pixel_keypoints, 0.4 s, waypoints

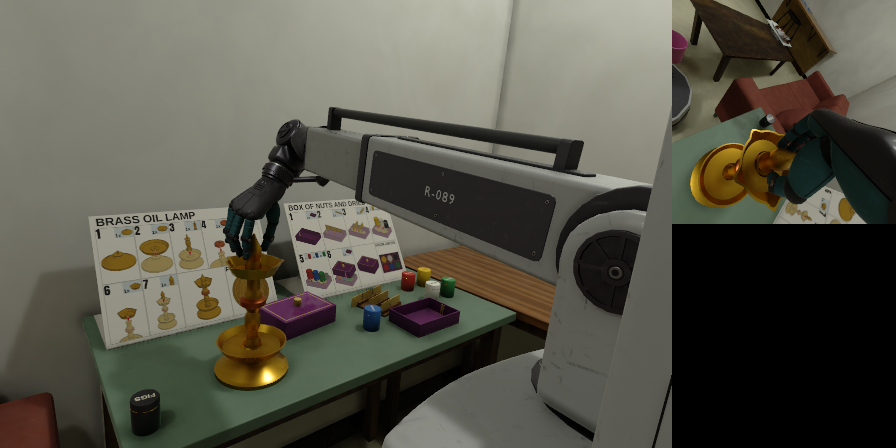R -157 48 795, -15 93 33, -57 19 -80, 38, tips 15 21 122, 21 73 123, 3 74 123, -12 74 119, -28 76 108. Base. Camera 493, 6 -97 -22

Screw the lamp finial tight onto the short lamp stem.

R424446499421530489415539511t500511501i500488500m501487500r500488500l500491500 B500500500
